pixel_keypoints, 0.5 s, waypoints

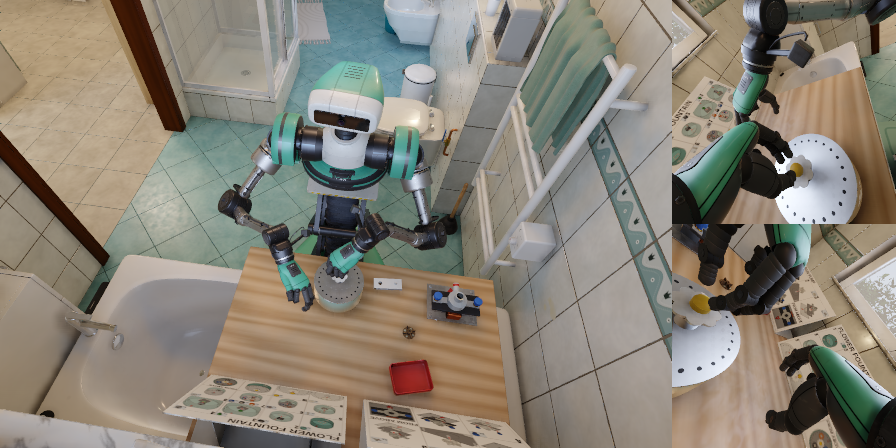R -117 235 1172, -10 82 56, 67 47 -57, 60, tips 15 9 124, 24 84 125, 7 84 126, -10 40 66, -22 39 60. L 11 146 1209, -3 59 81, 91 -33 27, 16, tips 15 -31 124, 24 -62 125, 6 -62 125, -10 -41 66, -22 -39 59. Base. Camera 1220, 3 -59 -81

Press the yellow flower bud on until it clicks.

R464567500453598502471623498t500500500i500500500m500500500l500500500 L504536500505564498499568502t500492500i500510500m500510500l500500500
